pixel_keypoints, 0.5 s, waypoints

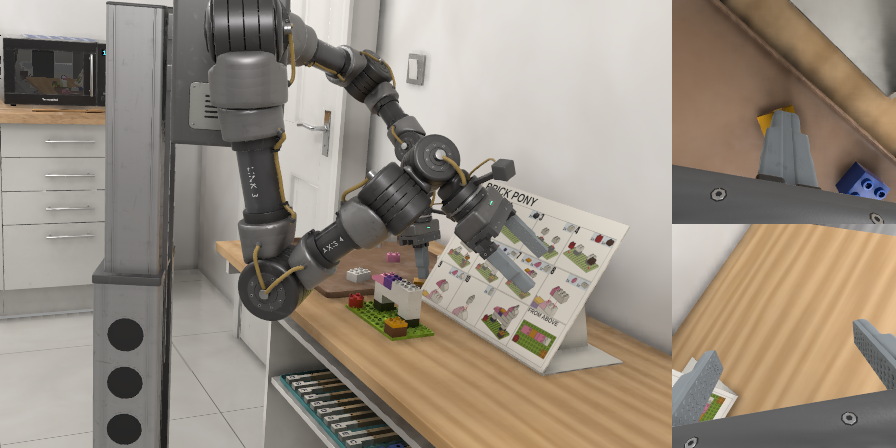R 284 59 1171, 71 70 0, -37 37 -85, 110. L 202 114 1860, 10 99 8, -59 13 -80, 0. Base. Camera 566, 7 -97 -24

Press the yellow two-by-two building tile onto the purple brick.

R635473500700533500685588500 L580497511582574510587572513 B500500500
